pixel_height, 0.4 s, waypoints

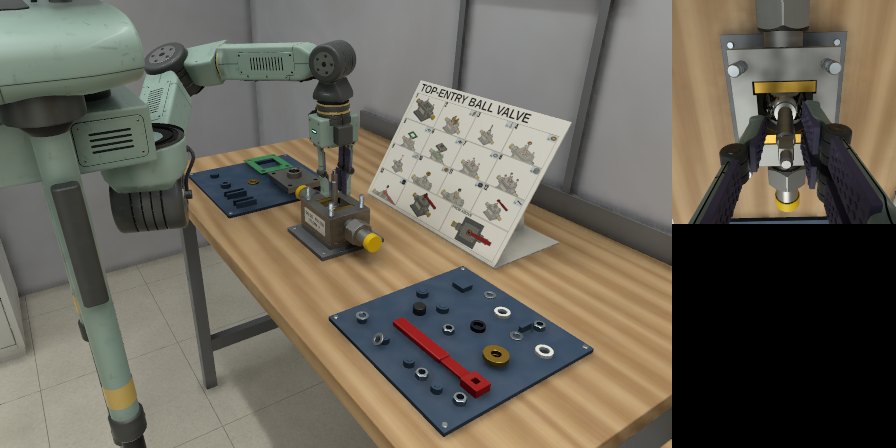R -5 423 993, 1 100 0, 87 0 50, 29. Base. Camera 534, 0 46 89, 100 0 0

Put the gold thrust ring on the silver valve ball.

R328170130500504500509 B500500500
